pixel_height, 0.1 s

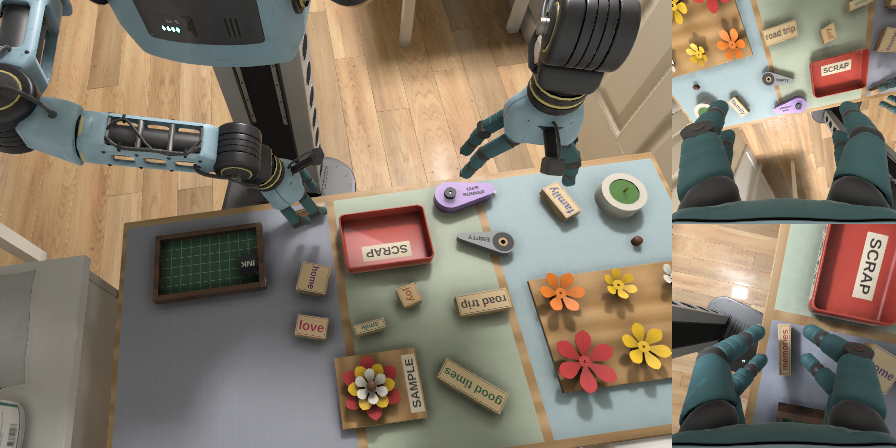R -88 773 425, 37 92 12, 33 0 -94, 39, tips 19 -27 131, 19 28 131, -19 28 131, -19 -28 131. L 218 553 357, 0 100 0, -99 0 12, 112, tips 19 66 131, 19 -66 131, -19 -66 131, -19 66 131. Base. Camera 825, -4 90 44, 100 5 0

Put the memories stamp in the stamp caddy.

R307206036500500500492t500505500i500494500m500494500r500506500 L517162273500500500500 B500500500
